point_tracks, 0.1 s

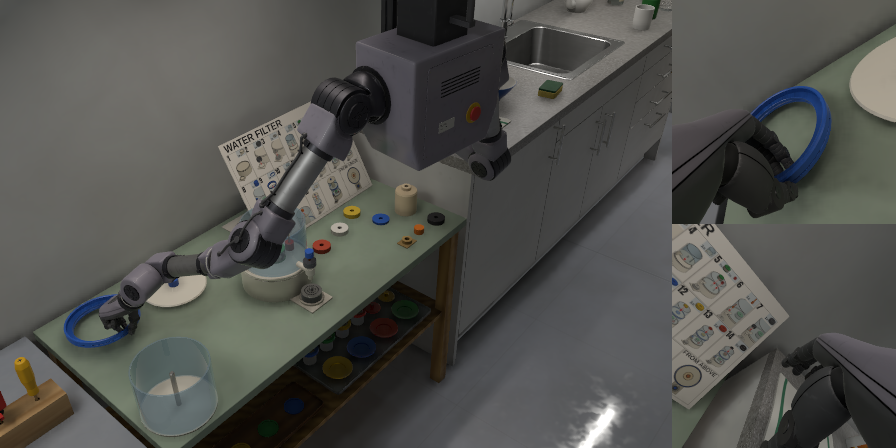R 187 -364 2147, 9 60 79, -70 -53 48, 96, tips 15 -12 123, 26 105 124, 5 106 125, -16 106 122, -40 102 103. L -535 269 1746, 3 83 56, 88 24 -40, 13, tips 14 -35 124, 22 -62 125, 5 -63 126, -12 -41 58, -27 -39 53. Base. Camera 1245, -3 -82 -57
0: (393.6, 78.3, 2.051)
1: (408.1, 115.9, 2.119)
2: (380.8, 99.4, 2.174)
3: (0.015, -0.012, 0.123)
4: (0.026, 0.105, 0.124)
5: (0.005, 0.106, 0.125)
6: (-0.016, 0.106, 0.122)
7: (-0.040, 0.102, 0.103)
10: (117.0, 291.6, 1.679)
11: (131.6, 329.6, 1.740)
12: (121.8, 325.7, 1.753)
13: (0.014, -0.035, 0.124)
14: (0.022, -0.062, 0.125)
15: (0.005, -0.063, 0.126)
16: (-0.012, -0.041, 0.058)
17: (-0.027, -0.039, 0.053)
base: (0.000, 0.000, 0.000)

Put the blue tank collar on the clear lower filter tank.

0: (393.6, 78.2, 2.051)
1: (408.1, 115.8, 2.119)
2: (380.7, 99.3, 2.175)
10: (126.2, 272.9, 1.687)
11: (138.2, 311.0, 1.749)
12: (132.7, 308.4, 1.759)
13: (0.020, -0.071, 0.106)
14: (0.020, -0.042, 0.117)
15: (0.005, -0.043, 0.116)
16: (-0.012, -0.042, 0.056)
17: (-0.027, -0.040, 0.051)
